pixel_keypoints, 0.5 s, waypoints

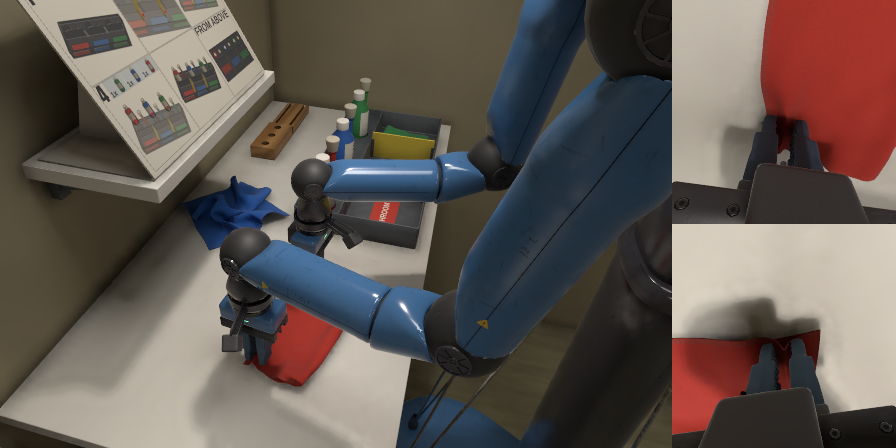R -46 101 987, -3 79 62, 38 -56 73, 15. L -132 217 834, -3 79 62, 93 24 -27, 16. Base. Camera 704, 3 -79 -62

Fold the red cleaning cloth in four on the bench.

R477502504473583499482561508 L413616503432695501408682505 B500500500
